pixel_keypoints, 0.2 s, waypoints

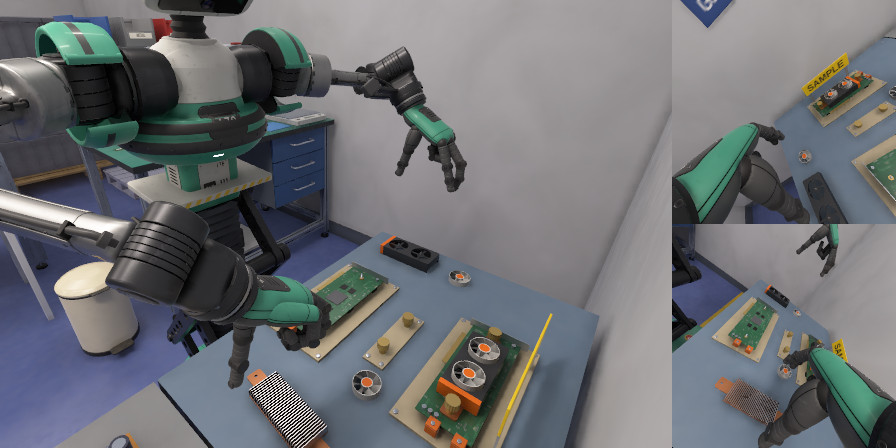R -70 156 436, -1 88 48, 73 -32 60, 96, tips 15 -12 123, 23 106 124, 6 106 125, -10 40 66, -21 39 60. L 179 -93 705, -1 88 47, -76 -31 57, 96, tips 15 12 123, 23 -106 124, 6 -106 125, -10 -40 66, -21 -39 60. Base. Camera 471, 1 -88 -47

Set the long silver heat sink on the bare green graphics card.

R437581514404734516477663508t500506501i500490501m500493500r500499500l500500500 L594354482563436484612457484t500494501i500510501m500507500r500500500l500500500 B500500500
